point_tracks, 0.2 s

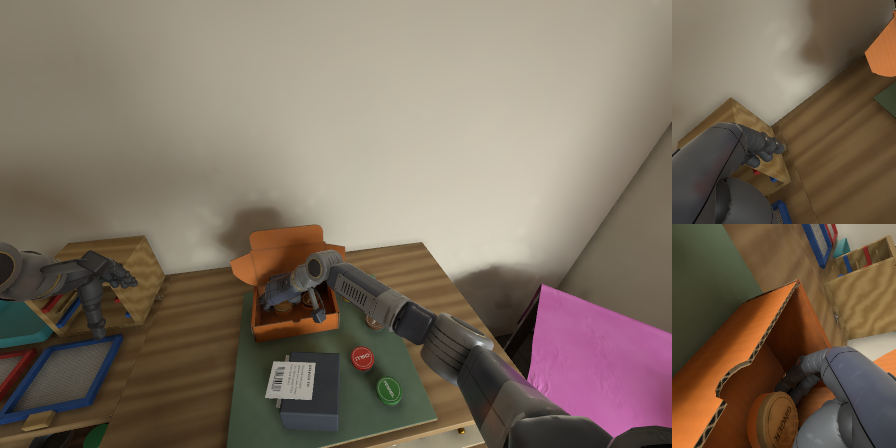R -153 228 752, -9 52 85, -98 11 -17, 51, tips 15 12 124, 23 79 125, 6 78 126, -10 43 56, -22 42 51. L -414 152 494, 0 83 56, 19 55 -81, 96, tips 15 12 123, 21 -106 124, 4 -106 125, -13 -107 122, -28 -104 102. Base. Camera 644, 0 -83 -56
0: (277.6, 289.9, 0.650)
1: (294.2, 300.5, 0.758)
2: (268.9, 304.6, 0.746)
3: (0.015, 0.012, 0.124)
4: (0.023, 0.079, 0.125)
5: (0.006, 0.078, 0.126)
6: (-0.010, 0.043, 0.056)
7: (-0.022, 0.042, 0.051)
10: (79.7, 255.8, 0.427)
11: (98.0, 331.4, 0.447)
12: (128.4, 281.5, 0.541)
13: (0.015, 0.012, 0.123)
14: (0.021, -0.106, 0.124)
15: (0.004, -0.106, 0.125)
16: (-0.013, -0.107, 0.122)
17: (-0.028, -0.104, 0.102)
base: (0.000, 0.000, 0.000)

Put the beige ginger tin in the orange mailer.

0: (276.5, 284.2, 0.639)
1: (294.6, 295.7, 0.748)
2: (266.8, 300.1, 0.735)
3: (0.015, 0.009, 0.124)
4: (0.023, 0.083, 0.125)
5: (0.006, 0.082, 0.126)
10: (79.3, 255.8, 0.426)
11: (97.7, 331.5, 0.447)
12: (128.1, 281.5, 0.541)
